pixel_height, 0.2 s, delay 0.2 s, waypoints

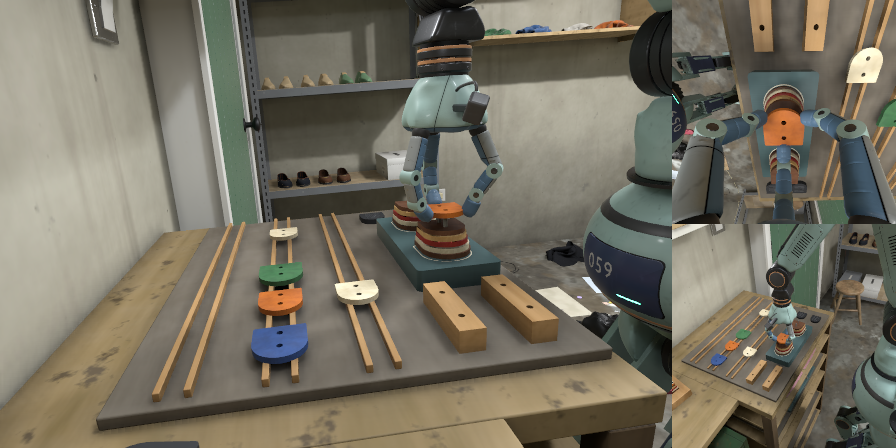R 121 132 511, -1 100 0, -91 -1 40, 43, tips 0 -30 146, 25 15 147, -26 15 147. Base. Camera 229, -2 28 96, 100 7 0

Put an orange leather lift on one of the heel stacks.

R442211087500499499486t500515494i480488490m519489491 B500499500
